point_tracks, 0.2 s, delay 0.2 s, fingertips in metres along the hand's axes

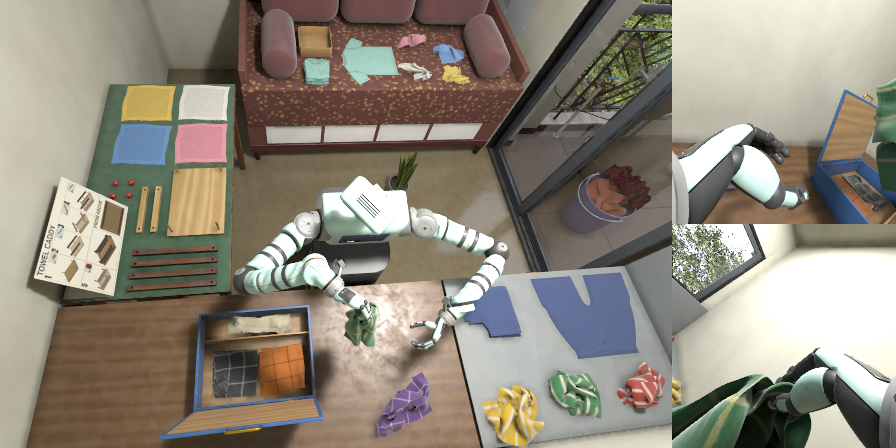R 90 265 1055, 46 76 46, 60 12 -79, 0, tips 13 30 106, 18 42 105, 3 42 106. L 272 387 1296, -96 13 25, -1 -89 45, 41, tips 13 -12 105, 17 -66 106, 3 -66 105. Base. Camera 1580, 9 -45 -89
0: (347.6, 287.7, 1.000)
1: (364.2, 315.1, 1.063)
2: (368.8, 317.3, 1.047)
3 thumb: (0.013, 0.030, 0.106)
4 index: (0.018, 0.042, 0.105)
5 middle: (0.003, 0.042, 0.106)
10: (448.4, 331.5, 1.266)
11: (412.0, 324.8, 1.310)
12: (413.7, 342.7, 1.283)
13 thumb: (0.013, -0.012, 0.105)
14 index: (0.017, -0.066, 0.106)
15 middle: (0.003, -0.066, 0.105)
base: (0.000, 0.000, 0.000)

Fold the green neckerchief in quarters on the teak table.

0: (344.5, 291.7, 0.979)
1: (364.5, 315.4, 1.048)
2: (369.8, 316.9, 1.033)
3 thumb: (0.015, 0.053, 0.097)
4 index: (0.016, 0.028, 0.099)
5 middle: (0.004, 0.033, 0.102)
10: (445.6, 335.9, 1.255)
11: (409.2, 326.8, 1.296)
12: (410.0, 345.0, 1.268)
13 thumb: (0.013, -0.013, 0.104)
14 index: (0.018, -0.066, 0.105)
15 middle: (0.004, -0.067, 0.105)
